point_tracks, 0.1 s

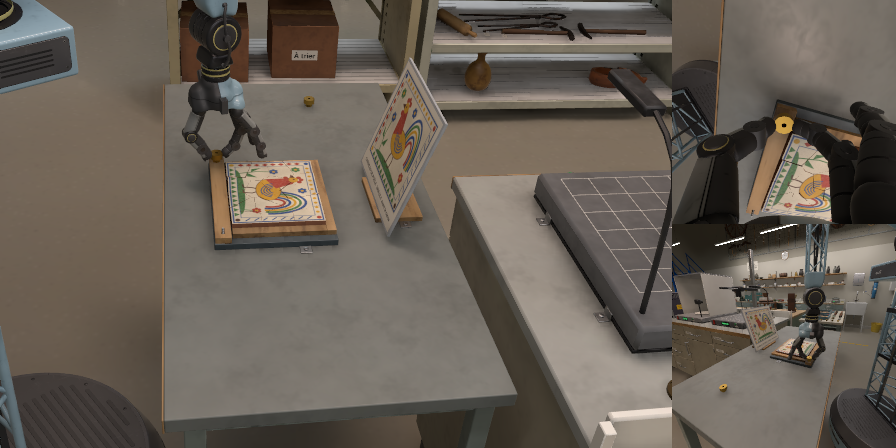R -262 -163 1839, -7 81 58, 92 -17 36, 21, tips 0 -23 175, 30 95 176, 0 21 177, -30 94 176. Base. Camera 1013, 7 -81 -58
0: (215.0, 99.5, 1.769)
1: (206.7, 150.0, 1.831)
2: (224.6, 147.3, 1.846)
3: (0.000, -0.023, 0.175)
4: (0.030, 0.095, 0.176)
5: (0.000, 0.021, 0.177)
6: (-0.030, 0.094, 0.176)
base: (0.000, 0.000, 0.000)

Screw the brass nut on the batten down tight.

0: (216.0, 99.3, 1.770)
1: (210.6, 149.2, 1.835)
2: (221.8, 147.4, 1.845)
3: (0.000, -0.010, 0.170)
5: (0.000, 0.000, 0.169)
